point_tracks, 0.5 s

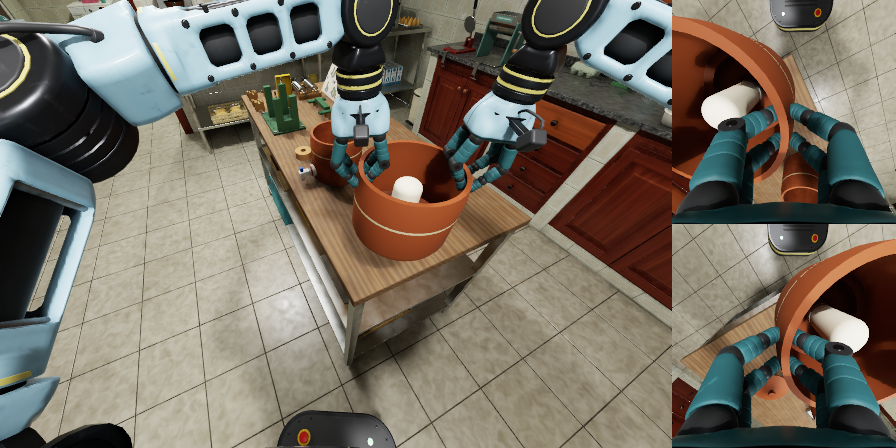R 222 -81 419, -10 66 74, -99 -10 -4, 1, tips 19 -9 131, 19 8 131, -19 8 131, -19 -9 130. L 45 -88 425, 10 67 74, -99 2 11, 1, tips 19 11 130, 19 -6 130, -19 -6 130, -19 12 130. Base. Camera 610, 0 -67 -75
0: (506.5, 105.2, 0.330)
1: (469.1, 176.8, 0.420)
2: (457.3, 175.4, 0.419)
3: (0.019, -0.009, 0.131)
4: (0.019, 0.008, 0.131)
5: (-0.019, 0.008, 0.131)
6: (-0.019, -0.009, 0.130)
10: (358.8, 101.6, 0.336)
11: (354.6, 173.0, 0.426)
12: (366.4, 172.4, 0.423)
13: (0.019, 0.011, 0.130)
14: (0.019, -0.006, 0.130)
15: (-0.019, -0.006, 0.130)
16: (-0.019, 0.012, 0.130)
base: (0.000, 0.000, 0.000)

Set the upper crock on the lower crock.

0: (508.9, 102.8, 0.326)
1: (469.9, 175.4, 0.416)
2: (458.6, 174.0, 0.415)
3: (0.018, 0.015, 0.119)
4: (0.020, -0.030, 0.100)
5: (-0.018, -0.030, 0.099)
6: (-0.018, 0.026, 0.104)
10: (358.7, 99.1, 0.333)
11: (354.9, 171.6, 0.422)
12: (366.5, 171.1, 0.420)
13: (0.019, -0.012, 0.118)
14: (0.019, 0.030, 0.100)
15: (-0.019, 0.030, 0.100)
16: (-0.019, -0.026, 0.104)
base: (-0.005, 0.091, -0.058)
